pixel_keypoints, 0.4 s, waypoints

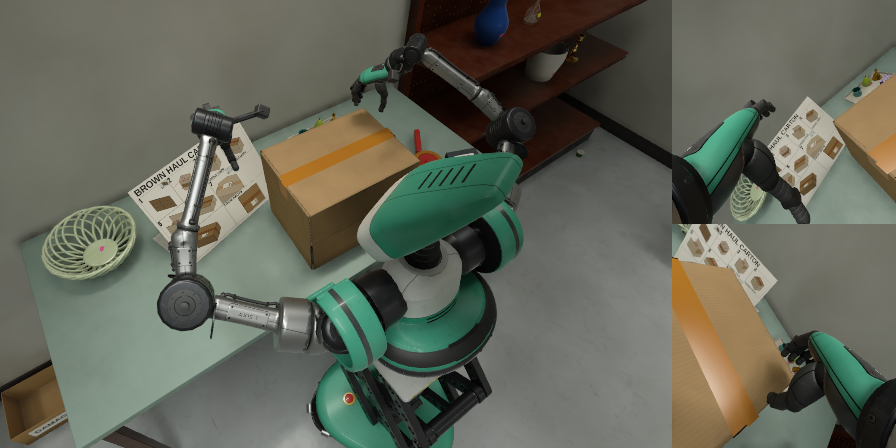R 99 -357 1187, -1 59 81, -91 -35 24, 62, tips 15 9 124, 21 85 125, 4 85 125, -13 86 121, -28 88 109. L -267 -194 963, -3 42 90, 41 83 -37, 96, tips 15 36 106, 21 -130 107, 4 -131 108, -12 -131 104, -31 -125 83. Base. Camera 1104, 1 -60 -80

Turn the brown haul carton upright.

R555256542554321531528303521t500501500i500500500m500500500r500500500l500500500 L373352550401414557390357544t500489509i500512509m500512509r500511509l502508509 B500500500
